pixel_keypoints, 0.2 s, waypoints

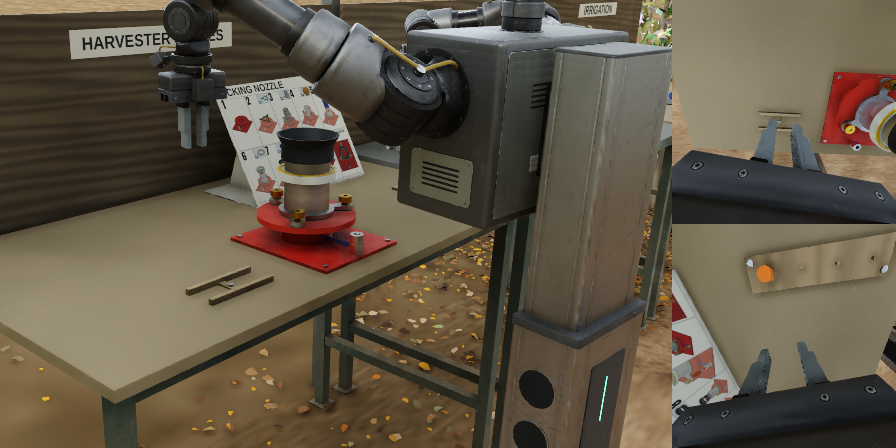R 154 -189 1887, -16 96 24, 82 26 -50, 38. L -253 -149 1374, -4 94 33, 76 -18 62, 20. Base. Camera 565, 3 -95 -33

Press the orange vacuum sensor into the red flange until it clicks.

R578320526561387527579395523 L357273500 B500500500
